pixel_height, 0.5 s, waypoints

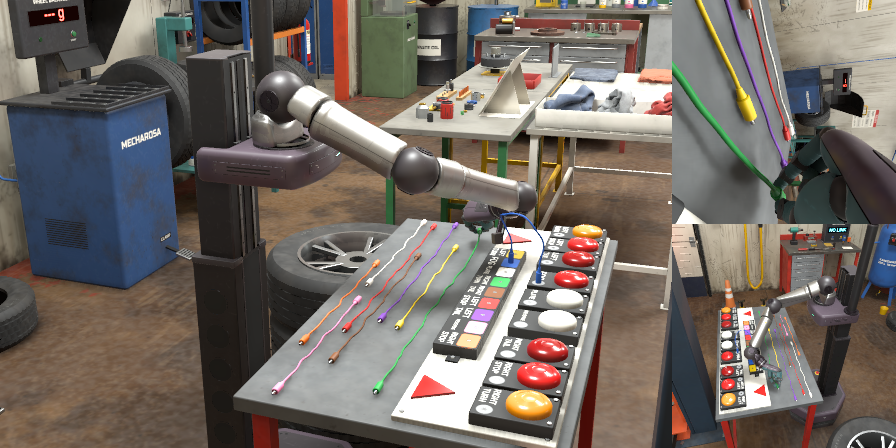R 360 732 2038, 20 71 67, -90 -14 42, 0, tips 7 37 123, 17 56 126, 7 44 68, -10 40 60, -21 39 54. Base. Camera 764, -1 33 94, 100 2 0

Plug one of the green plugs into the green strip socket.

R478227039500500500500t510512497i501488496m500500496r500501497l500501498 B499500500
